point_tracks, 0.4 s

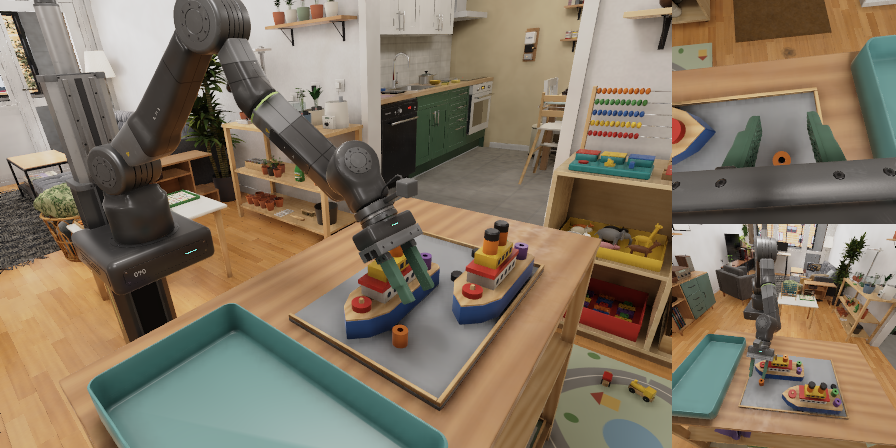R 129 104 604, 45 88 -12, -71 27 -65, 45. Base. Camera 1271, -6 -91 -41
0: (380.2, 221.8, 0.619)
1: (426.5, 280.1, 0.625)
2: (403.3, 295.8, 0.583)
base: (0.000, 0.000, 0.000)

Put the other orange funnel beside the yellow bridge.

0: (374.2, 228.1, 0.623)
1: (412.9, 287.9, 0.642)
2: (389.1, 303.8, 0.600)
